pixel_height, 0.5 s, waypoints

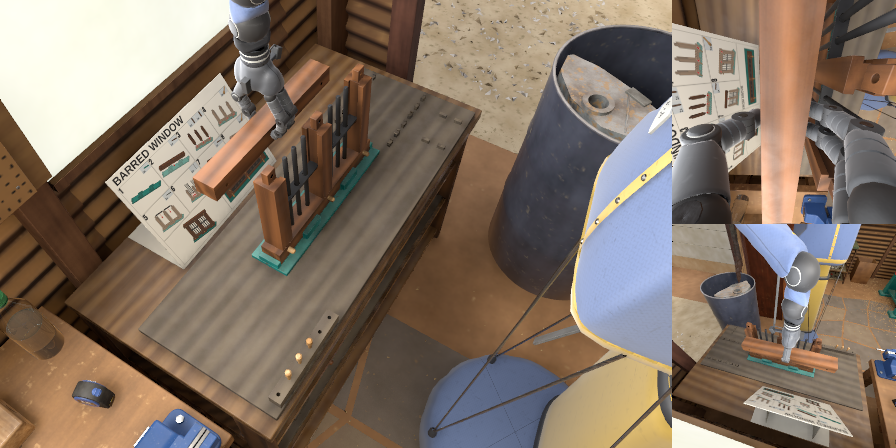R -158 913 892, 1 100 -1, 85 -1 -52, 50, tips 0 -37 176, 15 36 178, -15 35 178. Base. Camera 1239, 0 83 56, 100 0 0

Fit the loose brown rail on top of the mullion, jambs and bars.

R292088399501500500485t500526492i500481495m500479494 B500500500
